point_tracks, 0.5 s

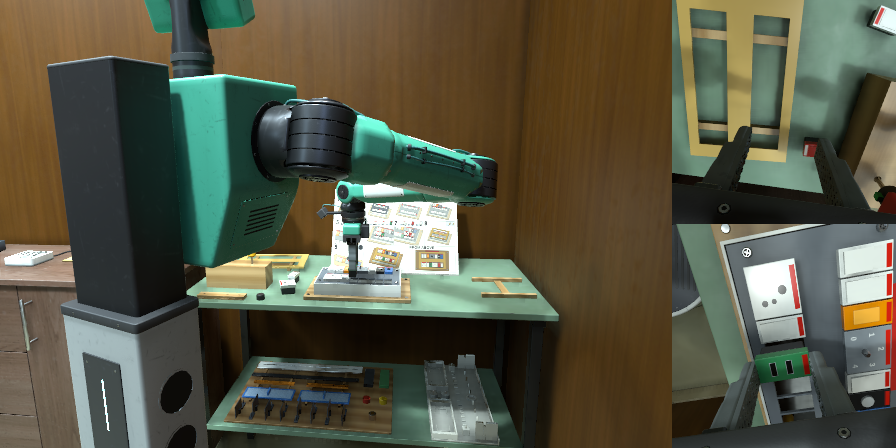R 50 112 1295, 1 98 18, 13 -18 97, 44. L -245 6 1534, 1 98 19, -14 19 -97, 56. Base. Camera 459, -2 -98 -20
0: (352.2, 221.0, 1.273)
1: (351.4, 265.6, 1.264)
2: (353.6, 259.5, 1.326)
10: (260.8, 189.3, 1.511)
11: (258.9, 227.0, 1.497)
12: (265.7, 222.6, 1.571)
base: (0.000, 0.000, 0.000)

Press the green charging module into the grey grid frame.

0: (352.9, 227.3, 1.278)
1: (352.2, 270.9, 1.277)
2: (354.0, 266.2, 1.323)
10: (260.8, 189.3, 1.511)
11: (259.0, 227.0, 1.498)
12: (265.7, 222.6, 1.571)
